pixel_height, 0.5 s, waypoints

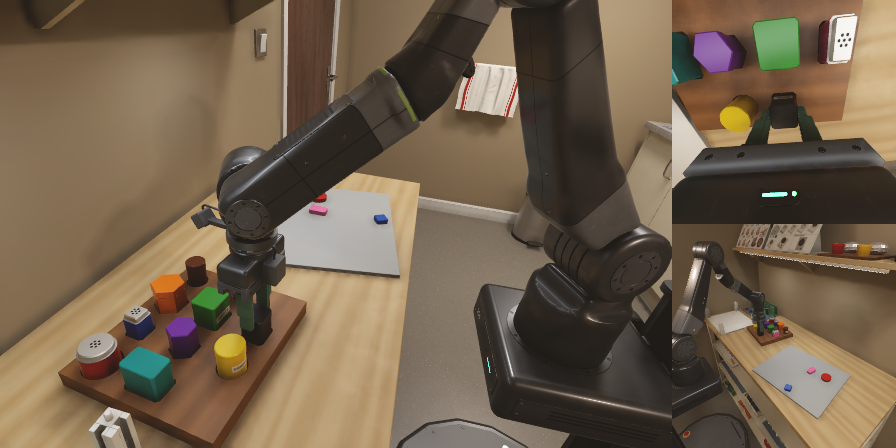R -94 419 435, 0 100 0, 34 0 94, 38. Camera 497, 4 50 87, 100 -8 0

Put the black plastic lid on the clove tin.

R255312076500501500511
